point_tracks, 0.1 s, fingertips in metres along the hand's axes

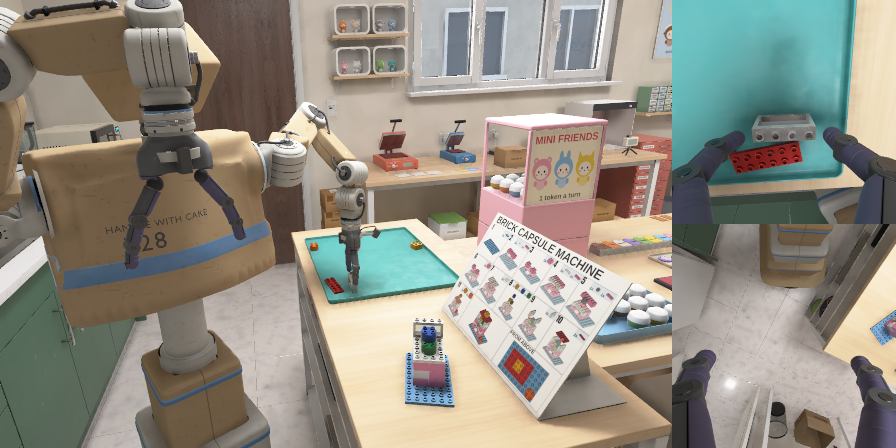R -199 26 594, 4 94 33, 80 -23 56, 126, tips 0 -74 146, 0 74 147. L 49 149 1320, 4 95 32, 17 31 -94, 75, tips 0 46 146, 0 -46 147. Base. Camera 629, -4 -94 -33
0: (174.0, 154.4, 0.555)
1: (131.2, 257.0, 0.554)
2: (237.9, 229.8, 0.635)
3 thumb: (0.000, -0.074, 0.146)
4 index: (0.000, 0.074, 0.147)
10: (350.1, 235.3, 1.281)
11: (354.5, 279.5, 1.275)
12: (348.1, 266.2, 1.364)
13 thumb: (0.000, 0.046, 0.146)
14 index: (0.000, -0.046, 0.147)
base: (0.000, 0.000, 0.000)

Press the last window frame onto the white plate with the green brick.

0: (173.8, 154.4, 0.555)
1: (131.0, 257.0, 0.554)
2: (237.8, 229.8, 0.635)
10: (350.0, 238.2, 1.284)
11: (354.2, 281.5, 1.283)
12: (348.5, 269.4, 1.363)
13 thumb: (0.000, 0.041, 0.146)
14 index: (0.000, -0.041, 0.147)
